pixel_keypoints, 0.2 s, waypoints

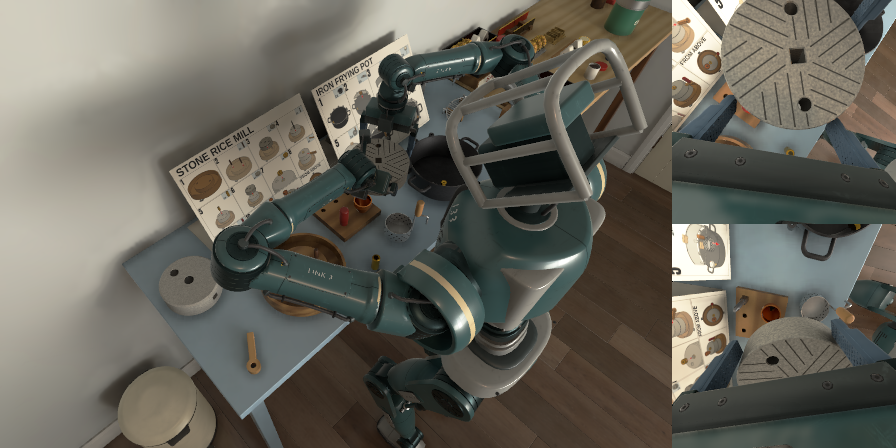R 127 -197 1126, -2 64 77, 93 29 -23, 110. L 81 -95 1067, 20 6 98, 93 30 -21, 110. Base. Camera 1032, 1 -60 -80

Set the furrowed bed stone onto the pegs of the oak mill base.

R554325492524376489573396490 L527422499558442500510421498 B500504500
